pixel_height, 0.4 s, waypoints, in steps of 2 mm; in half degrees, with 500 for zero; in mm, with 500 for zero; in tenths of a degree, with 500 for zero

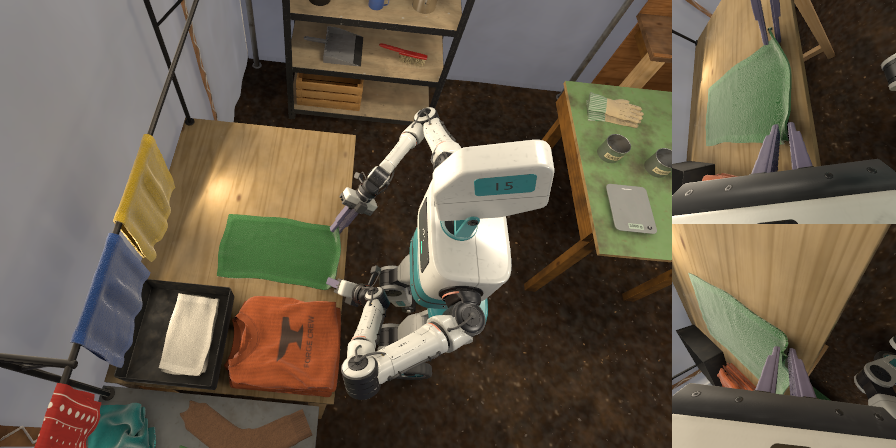R 83 1476 731, -52 74 -42, 83 56 -5, 16. L 72 1476 525, -47 75 47, 83 55 -4, 16. Base. Camera 2304, 5 89 45, 100 -6 0

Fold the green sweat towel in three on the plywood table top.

R338228417504502492511 L335281417496498493510
